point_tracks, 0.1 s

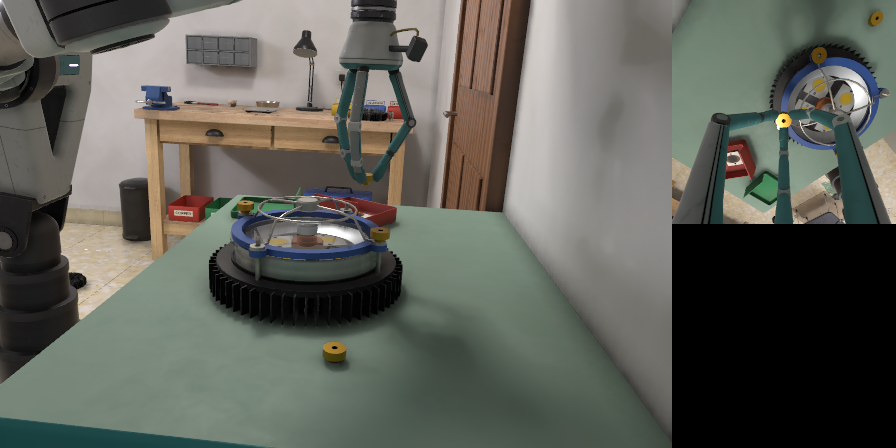R 41 -71 771, -4 96 28, -98 1 -18, 18, tips 0 -15 198, 13 7 199, -14 8 199. Base. Camera 294, 4 -96 -28
0: (368.6, 86.1, 0.737)
1: (376.9, 173.0, 0.774)
2: (350.9, 172.9, 0.767)
3: (0.000, -0.015, 0.198)
4: (0.013, 0.007, 0.199)
5: (-0.014, 0.008, 0.199)
base: (0.000, 0.000, 0.000)

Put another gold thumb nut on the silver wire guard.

0: (351.7, 98.3, 0.775)
1: (353.8, 179.7, 0.816)
2: (341.9, 181.3, 0.802)
3: (0.000, -0.002, 0.194)
4: (-0.007, -0.002, 0.191)
5: (0.007, -0.004, 0.190)
